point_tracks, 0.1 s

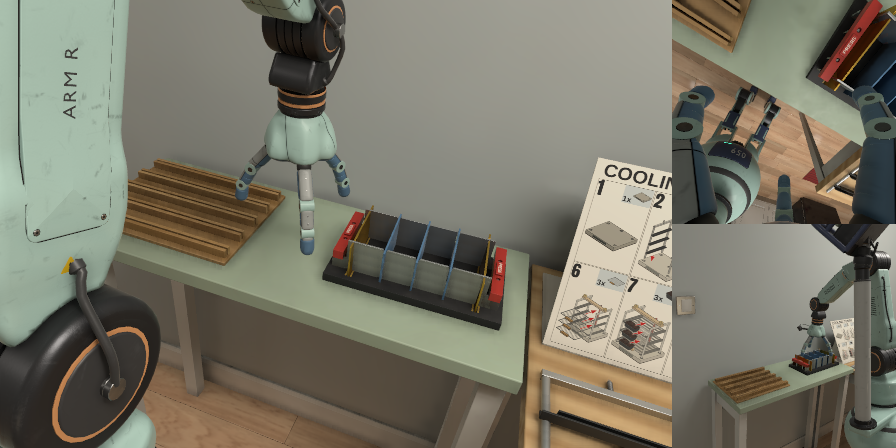R -54 -22 697, -7 81 58, 94 24 -22, 142, tips 0 -88 143, 76 44 144, -76 44 143. Base. Camera 528, 8 -82 -57
0: (299.7, 129.8, 0.628)
1: (245.6, 194.4, 0.715)
2: (351.1, 221.4, 0.679)
3: (0.000, -0.088, 0.143)
4: (0.076, 0.044, 0.144)
5: (-0.076, 0.044, 0.143)
base: (0.000, 0.000, 0.000)

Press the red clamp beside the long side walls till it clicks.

0: (299.5, 129.1, 0.625)
1: (244.9, 194.3, 0.712)
2: (350.9, 221.5, 0.675)
